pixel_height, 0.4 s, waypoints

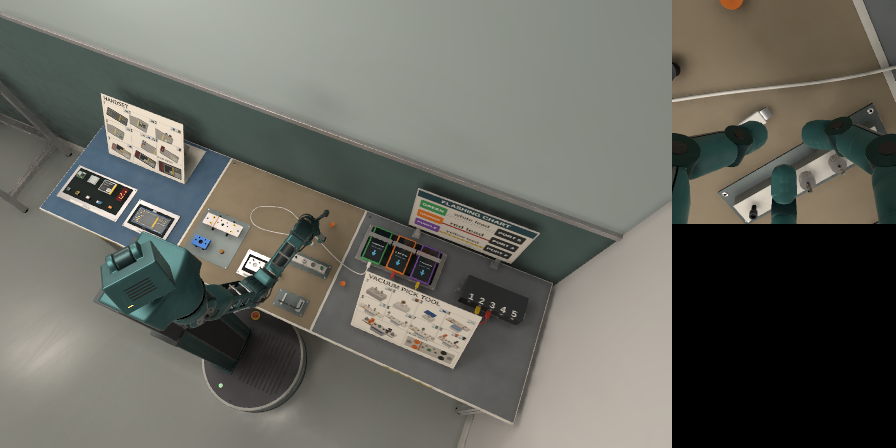R -144 1748 709, 15 99 1, 9 -1 -100, 29, tips 0 -22 153, 20 11 153, -20 11 152. Base. Camera 1848, -3 91 40, 100 3 0

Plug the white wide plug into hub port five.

R302238047510496512499t500500500i500500500m500500500 B500500500
